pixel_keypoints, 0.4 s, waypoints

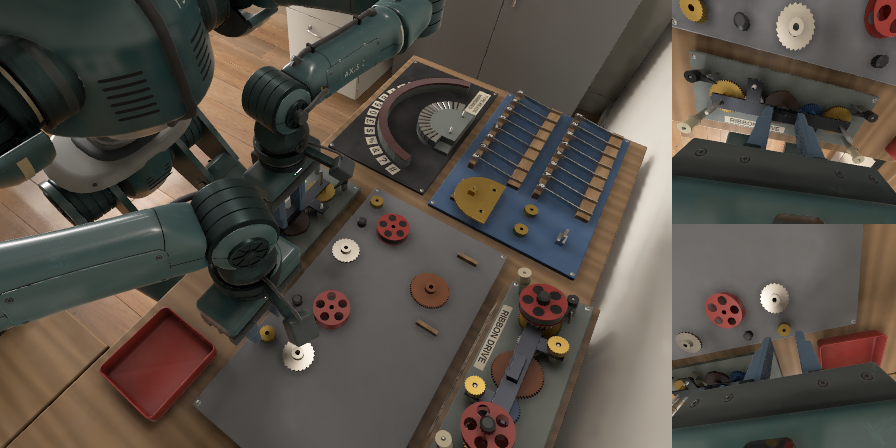R -91 120 519, -3 58 82, -57 66 -49, 32. L -73 -20 642, -3 57 82, -57 67 -48, 31. Base. Camera 550, 2 -58 -81

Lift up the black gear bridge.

R413561491440608493413656493 L443366440446464461454450439 B500500500
